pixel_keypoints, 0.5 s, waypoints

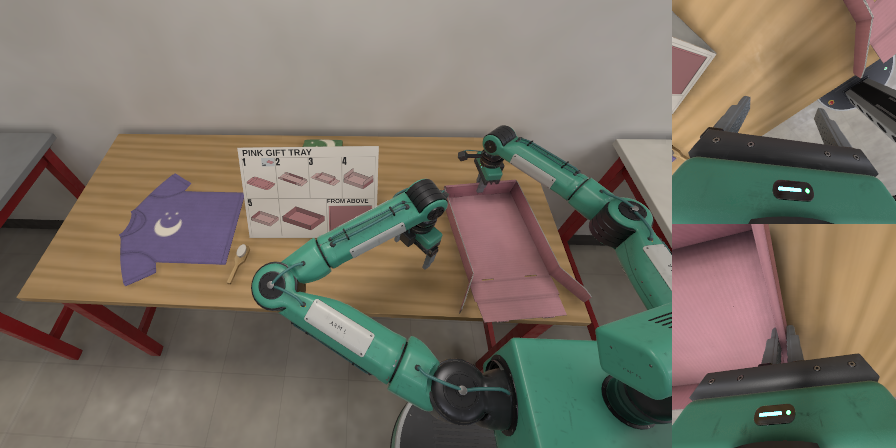R 495 -127 1214, 5 58 81, -8 -81 58, 9. L 202 70 932, 3 59 81, 60 64 -48, 96. Base. Camera 1777, -4 -58 -81

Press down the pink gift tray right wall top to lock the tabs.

R625418485619458490614453483 L582498500 B500500500
